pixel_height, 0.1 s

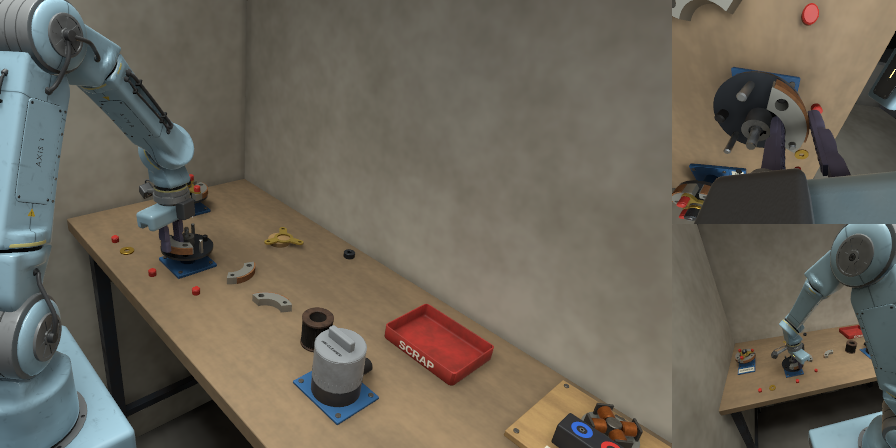R -277 561 965, 7 100 -4, -46 -1 -89, 25. Camera 633, 4 46 89, 100 -9 0

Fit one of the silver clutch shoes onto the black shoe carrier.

R176242064500500500475
